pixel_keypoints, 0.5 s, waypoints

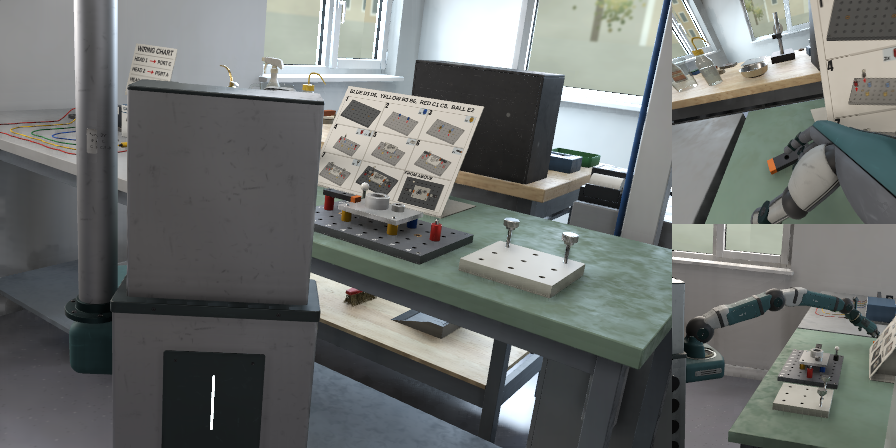R -144 -183 1904, -60 43 68, 79 14 60, 57, tips 16 -3 124, 15 96 126, 6 43 74. Base. Camera 1272, 9 -96 -28

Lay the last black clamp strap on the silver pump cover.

R471371504435398503459407506t500500500i500500500m500500500 B500500500
